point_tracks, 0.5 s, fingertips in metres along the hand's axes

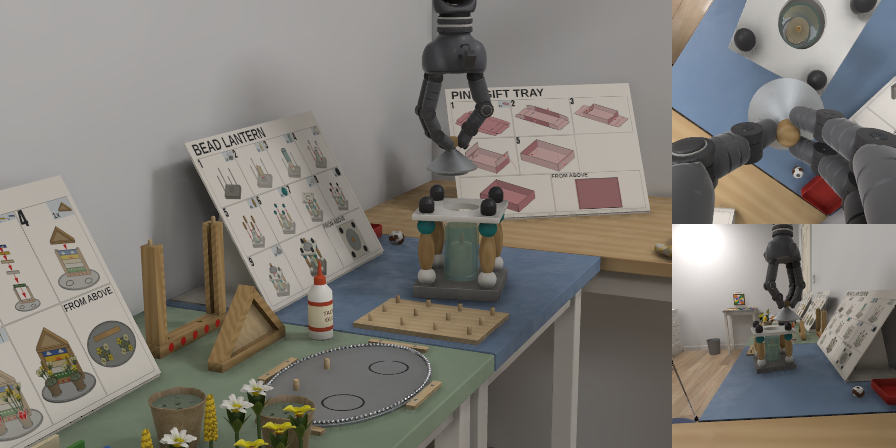R 203 -150 1930, 2 97 24, -98 6 -17, 8, tips 0 -16 176, 15 14 178, -15 15 178. Base. Camera 538, -2 -97 -23
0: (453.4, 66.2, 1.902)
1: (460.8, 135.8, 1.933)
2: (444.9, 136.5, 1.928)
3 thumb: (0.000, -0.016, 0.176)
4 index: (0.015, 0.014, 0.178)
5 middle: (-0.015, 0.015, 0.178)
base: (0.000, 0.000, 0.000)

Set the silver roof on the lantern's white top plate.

0: (464.1, 72.1, 1.807)
1: (469.8, 145.4, 1.836)
2: (458.0, 146.0, 1.832)
3 thumb: (0.000, -0.006, 0.172)
4 index: (0.015, 0.008, 0.176)
5 middle: (-0.015, 0.006, 0.175)
